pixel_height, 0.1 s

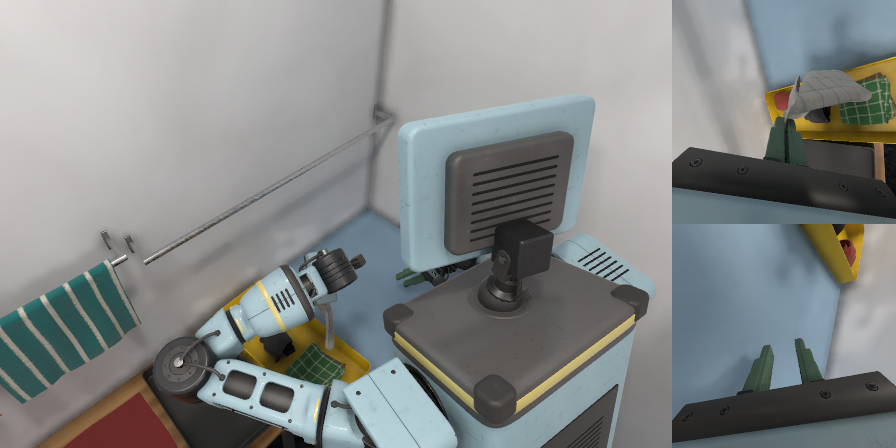R 230 1015 802, -74 67 8, -67 -74 9, 30. L -44 801 618, -27 83 49, 20 55 -81, 2. Base. Camera 1099, 2 70 72, 100 -2 0

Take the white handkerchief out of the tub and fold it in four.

R403279084 L309282299500500500501 B500500500
